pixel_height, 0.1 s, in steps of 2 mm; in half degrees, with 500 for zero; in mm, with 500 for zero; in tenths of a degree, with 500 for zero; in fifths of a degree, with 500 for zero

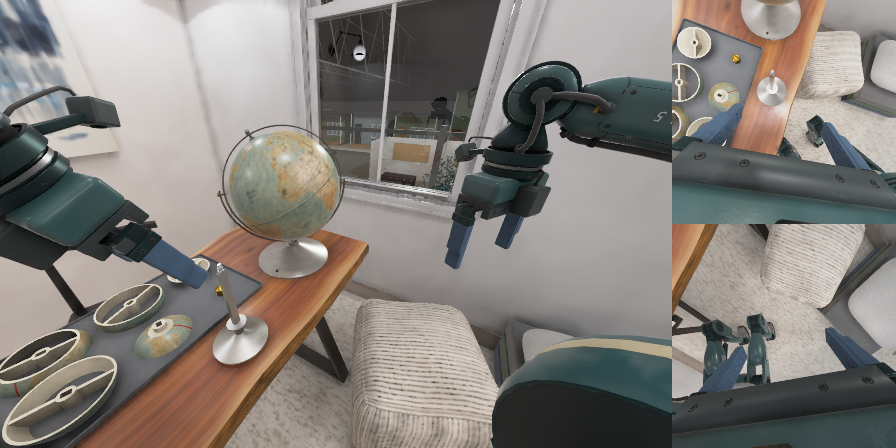R 228 200 293, 0 100 0, 90 0 43, 110. L -207 162 209, 18 89 42, 92 0 -39, 110. Base. Head -26 28. Camera 1211, 0 47 88, 100 0 0

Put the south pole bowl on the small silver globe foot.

R480248505 L157261525500500500500 B523504471
